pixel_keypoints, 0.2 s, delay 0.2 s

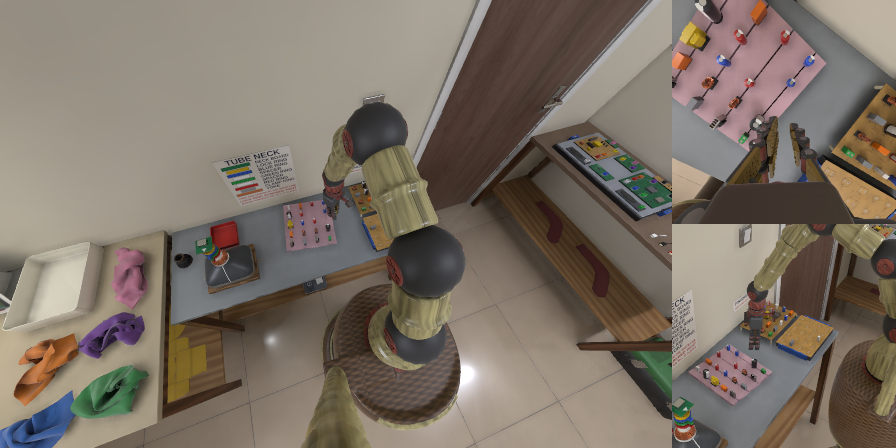R -8 -52 1053, 0 45 89, 60 -72 36, 19. Camera 998, 0 -48 -88

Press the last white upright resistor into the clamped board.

R474452516473477517480471514
